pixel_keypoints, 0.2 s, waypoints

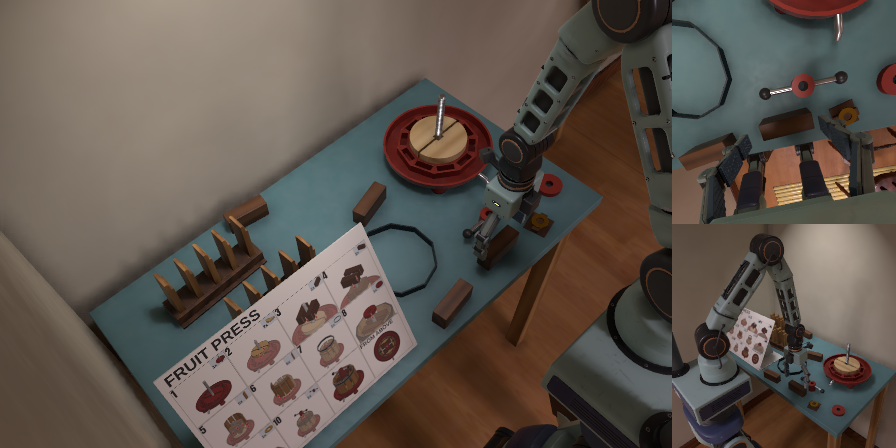R 332 21 1256, 6 57 82, 72 -60 35, 112. Base. Camera 1919, -7 -57 -82

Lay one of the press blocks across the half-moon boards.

R670477527640557526681500525 B500500500
